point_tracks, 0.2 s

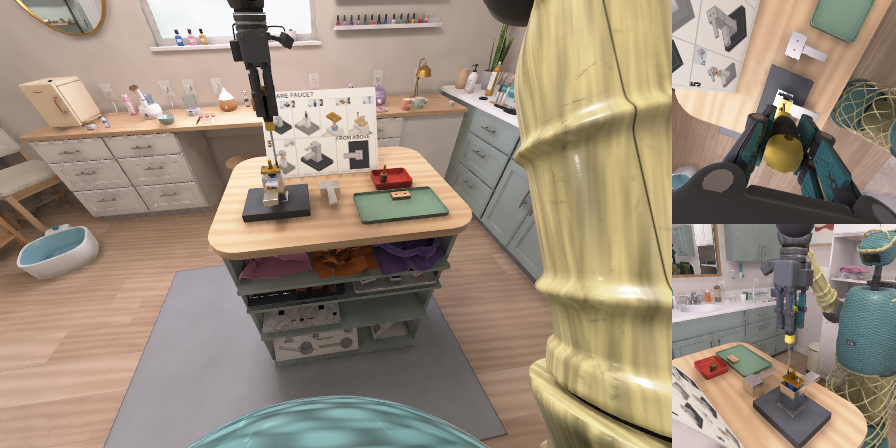R -171 -290 589, 1 75 66, 21 64 -74, 31. Base. Camera 463, -2 -76 -65
0: (254.1, 44.1, 0.510)
1: (265.4, 102.1, 0.608)
2: (265.4, 107.8, 0.570)
base: (0.000, 0.000, 0.000)

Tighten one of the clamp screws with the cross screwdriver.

0: (254.5, 47.1, 0.515)
1: (266.3, 104.8, 0.609)
2: (266.0, 109.4, 0.578)
